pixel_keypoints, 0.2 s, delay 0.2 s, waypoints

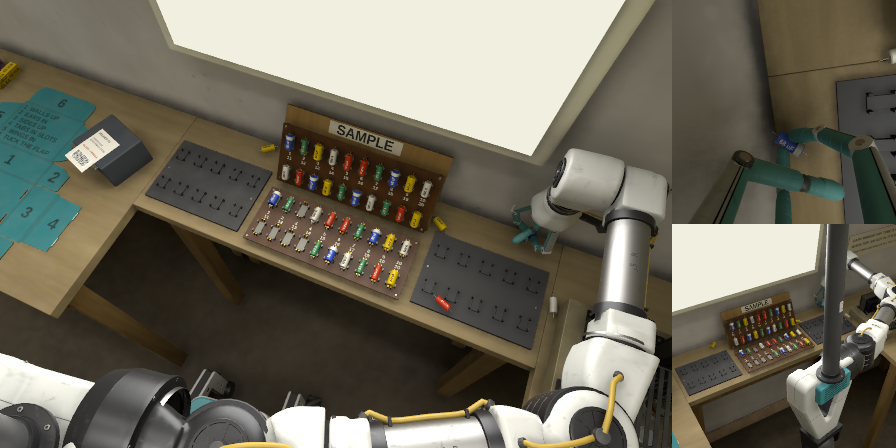R 410 18 935, 15 29 94, -86 51 -2, 39, tips 0 53 154, 11 6 199, -11 6 200. Base. Camera 873, -2 -47 -88

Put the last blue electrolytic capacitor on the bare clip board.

R669486471659505479652533467t500500500i486498496m515499495 B500500500
